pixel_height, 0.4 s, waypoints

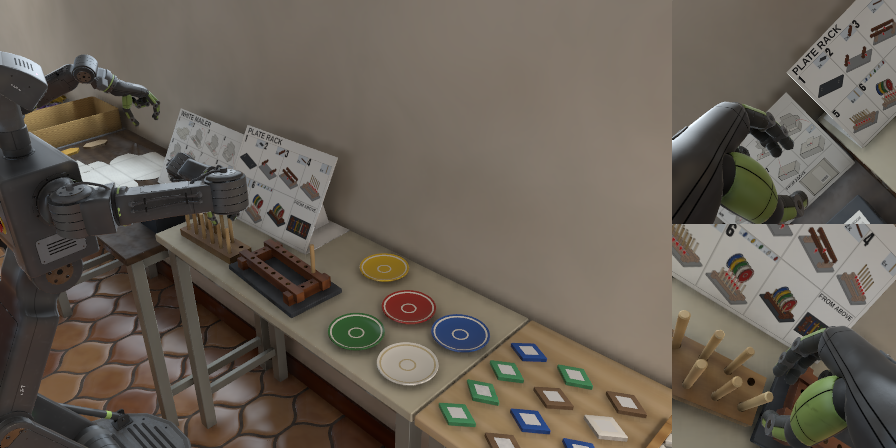R -351 857 1568, 0 100 0, 77 0 64, 36, tips 15 22 124, 24 72 125, 6 72 126, -10 40 66, -21 39 60. L -610 652 1845, 16 98 8, -86 18 -48, 44, tips 15 -17 124, 24 -76 126, 6 -76 125, -10 -40 66, -22 -39 59. Base. Camera 998, -2 49 87, 100 3 0

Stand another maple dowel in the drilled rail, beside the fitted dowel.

R224224118500500500490t500504500i500494500m500493500r500500500l500500500 L144118346500500500501t500500500i500500499m500500500r500500500l501500500 B500500500
